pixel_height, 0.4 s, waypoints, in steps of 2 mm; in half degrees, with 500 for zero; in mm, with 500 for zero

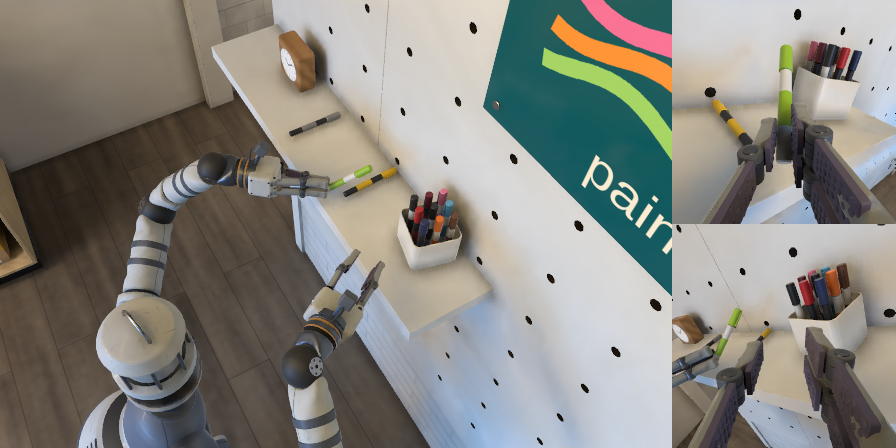R 45 970 603, 45 13 89, 81 35 -46, 36. L -37 1028 844, 99 6 -15, -13 -21 -97, 12. Camera 2330, 0 81 58, 100 0 0

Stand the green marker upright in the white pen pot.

R347216685514494517500 L302170649514523474495
